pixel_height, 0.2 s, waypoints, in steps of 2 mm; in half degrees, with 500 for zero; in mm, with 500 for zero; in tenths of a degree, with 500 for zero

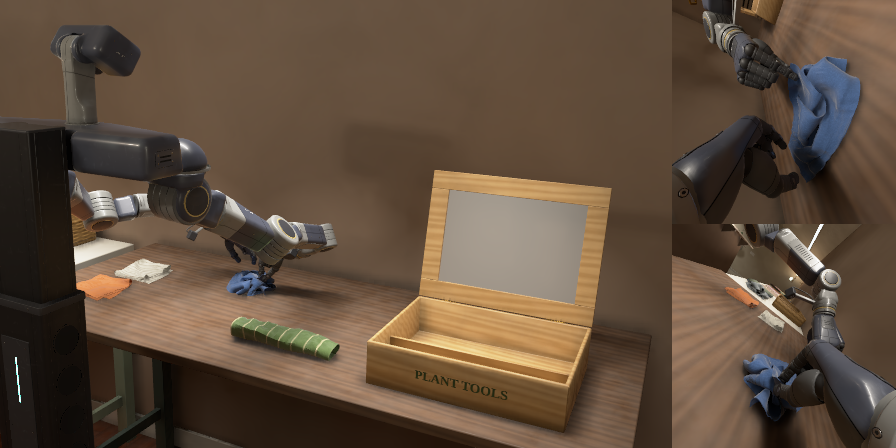R -199 667 1939, -38 91 19, -81 -42 41, 0, tips 15 38 126, 17 52 126, 6 45 63, -10 43 56, -22 42 51. L -266 663 2074, 21 88 42, -91 3 41, 24, tips 15 -19 125, 15 -74 125, 6 -43 74, -10 -40 66, -22 -39 59. Base. Camera 1538, 1 25 97, 100 -2 0

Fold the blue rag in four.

R262275436499500499500t502521492i504481493m500500500r500500500l500500500 L245262434500500500499t500500499i500500500m500500500r500500500l500500500 B500500500
